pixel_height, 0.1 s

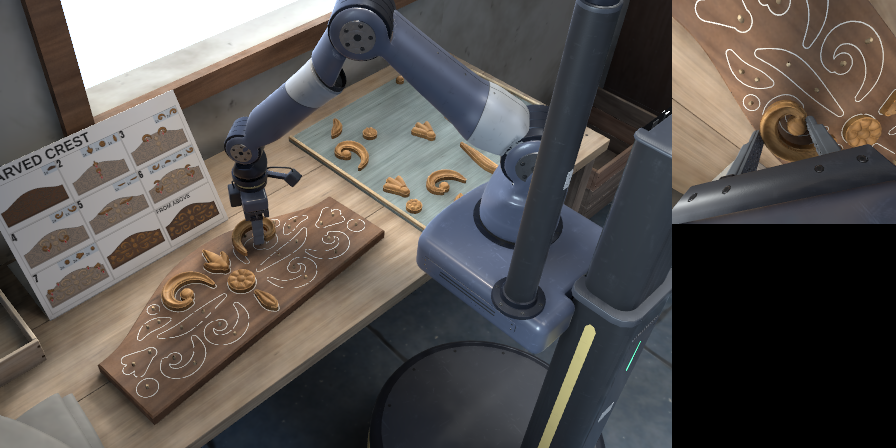R -160 1074 1078, 0 100 0, 25 0 -97, 62. Base. Camera 1136, 0 70 71, 100 0 0

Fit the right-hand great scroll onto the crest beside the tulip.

R255226059500500500490 B500500500
